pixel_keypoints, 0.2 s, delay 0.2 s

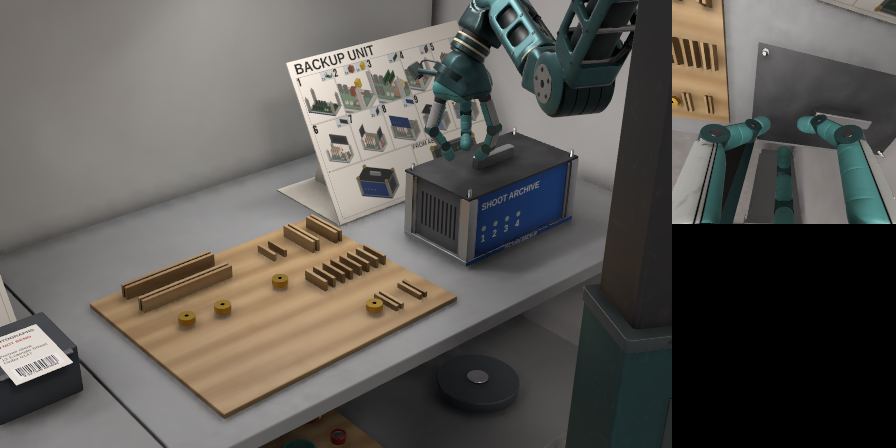R 210 -123 1605, 9 89 44, 93 -23 28, 38, tips 0 -28 153, 24 14 153, -24 14 153. Base. Camera 816, -1 -89 -46

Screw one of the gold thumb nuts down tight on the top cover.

R594327458579443456612428463t500501500i500500500m499500500
